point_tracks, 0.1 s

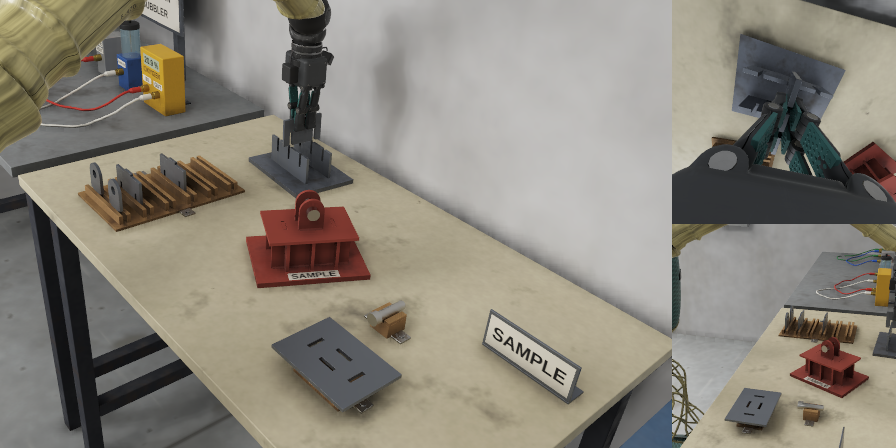R -72 -223 1502, -8 86 51, 59 45 -67, 6. Base. Camera 708, 8 -86 -51
0: (304.8, 65.8, 1.441)
1: (298.4, 117.8, 1.511)
2: (305.0, 122.0, 1.493)
base: (0.000, 0.000, 0.000)

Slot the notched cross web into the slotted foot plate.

0: (304.4, 70.1, 1.445)
1: (298.8, 122.2, 1.512)
2: (303.9, 125.5, 1.499)
